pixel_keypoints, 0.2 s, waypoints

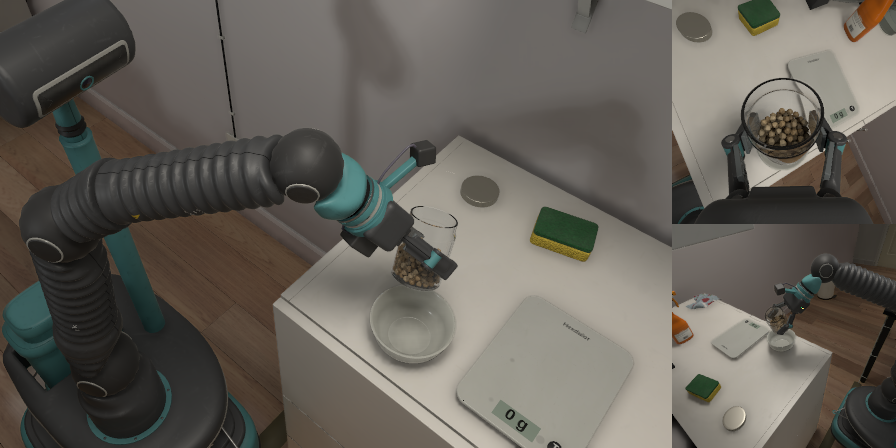R 122 38 780, 66 43 62, 43 46 -78, 67. Camera 765, 2 -65 -76

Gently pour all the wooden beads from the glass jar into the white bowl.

R526518474565572469598613473
